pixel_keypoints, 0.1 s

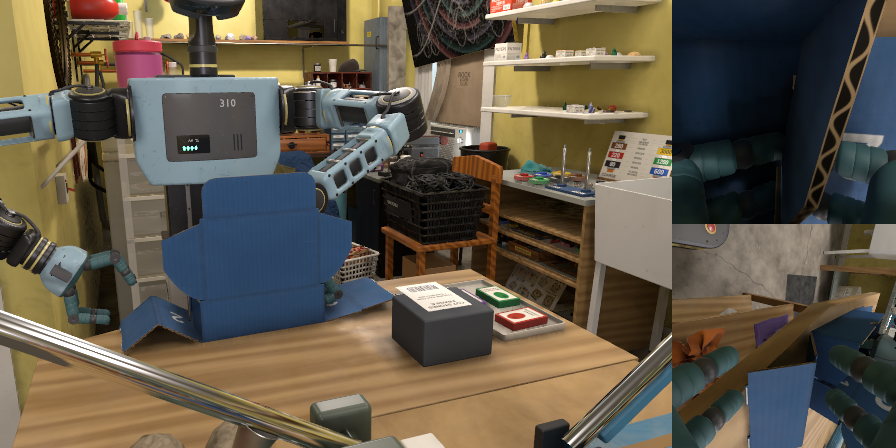R -380 132 1013, 76 53 38, 54 -84 10, 62, tips 19 -39 122, 19 39 122, -19 39 122, -19 -39 122. L -52 169 1064, 2 97 24, 92 -11 37, 0, tips 18 7 105, 19 -5 105, -19 -5 105, -19 7 106. Base. Camera 1290, -1 -97 -24

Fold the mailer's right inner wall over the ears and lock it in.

R221562502272640503298582502t500500501i500500500m500500499r500501501 L469550505476640505466643505t500488490i500517484m500518483r500481482 B500500500
